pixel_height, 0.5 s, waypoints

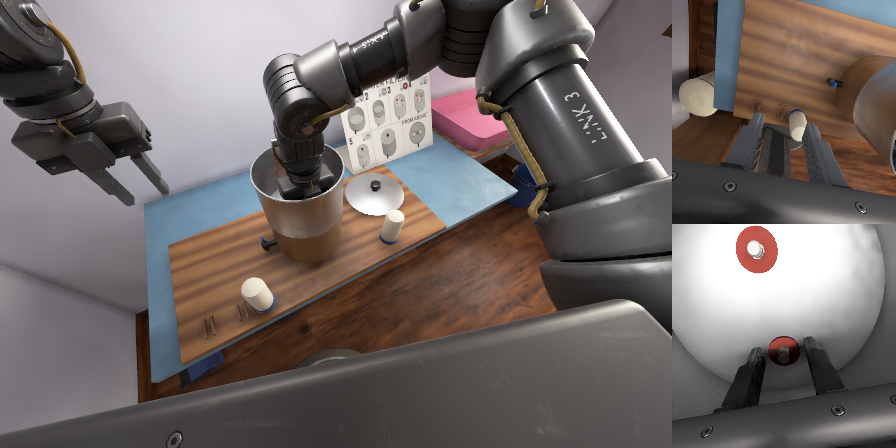R -62 429 347, 0 100 0, 89 0 45, 41. L -308 259 256, 0 100 0, 88 0 47, 41. Base. Camera 607, 0 81 59, 100 0 0

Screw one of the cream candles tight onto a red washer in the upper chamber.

R308200223500500500500 L166210318500484500531 B500500500
